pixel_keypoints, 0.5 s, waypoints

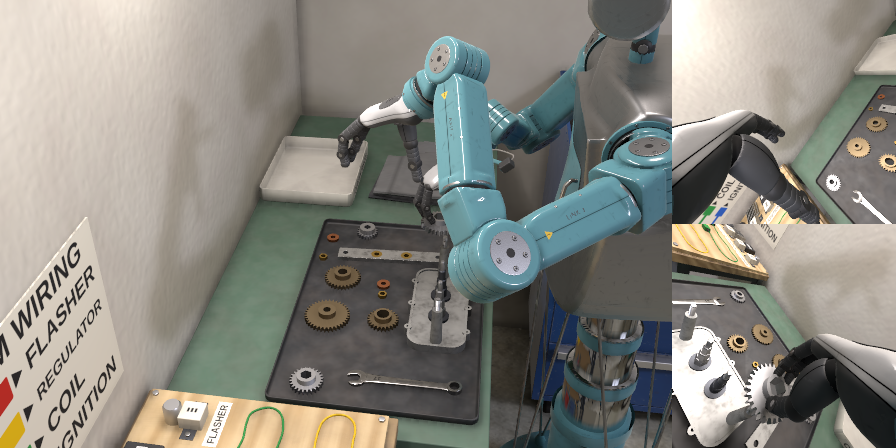R 214 -19 1650, 2 83 56, -99 10 -11, 26, tips 15 25 124, 25 66 125, 6 66 125. L 73 -91 1260, -3 83 55, 90 26 -34, 96, tips 15 12 123, 23 -106 124, 6 -106 125. Base. Camera 1089, -3 -83 -56

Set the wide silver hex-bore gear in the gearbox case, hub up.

R605458443610534445595538445t502519495i498489497m500492497 L550308500579426500512399500 B500500500
